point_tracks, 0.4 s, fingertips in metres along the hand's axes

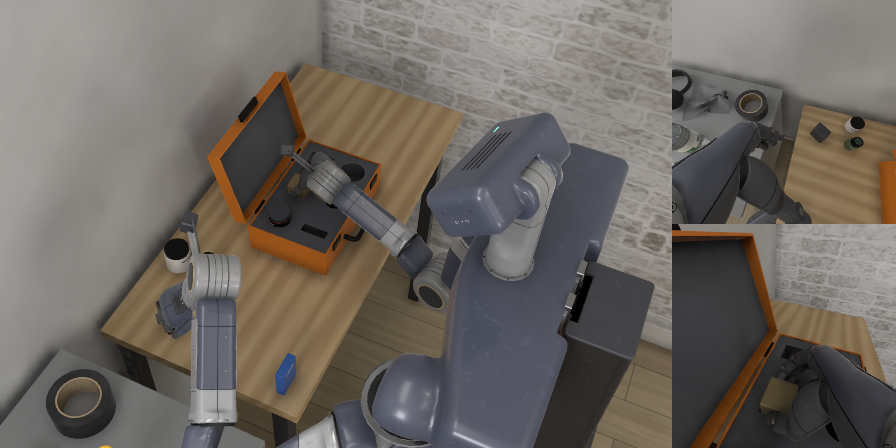R -79 -95 1915, -48 37 79, 42 -70 58, 39, tips 15 17 124, 24 71 125, 6 71 125, -10 42 56, -22 41 51. L -226 128 1430, 27 12 96, 91 -36 -21, 96, tips 15 12 123, 21 -106 124, 4 -106 125, -13 -107 122, -28 -104 102. Base. Camera 2324, 1 -64 -77
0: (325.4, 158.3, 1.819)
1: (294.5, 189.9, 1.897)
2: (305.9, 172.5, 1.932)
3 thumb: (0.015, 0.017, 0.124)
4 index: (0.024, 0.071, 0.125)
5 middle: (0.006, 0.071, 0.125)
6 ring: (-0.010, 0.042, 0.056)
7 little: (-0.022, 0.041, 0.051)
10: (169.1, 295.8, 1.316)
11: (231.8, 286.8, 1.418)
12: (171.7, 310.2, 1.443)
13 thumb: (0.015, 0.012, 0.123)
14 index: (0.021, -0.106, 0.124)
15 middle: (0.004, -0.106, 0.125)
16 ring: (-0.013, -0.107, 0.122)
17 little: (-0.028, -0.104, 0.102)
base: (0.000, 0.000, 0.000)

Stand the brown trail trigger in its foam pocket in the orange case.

0: (325.4, 152.0, 1.804)
1: (293.7, 184.9, 1.881)
2: (306.2, 166.1, 1.918)
3 thumb: (0.014, 0.014, 0.124)
4 index: (0.023, 0.074, 0.125)
5 middle: (0.006, 0.074, 0.125)
7 little: (-0.022, 0.041, 0.052)
10: (169.2, 295.9, 1.316)
11: (231.8, 286.8, 1.418)
12: (171.7, 310.2, 1.443)
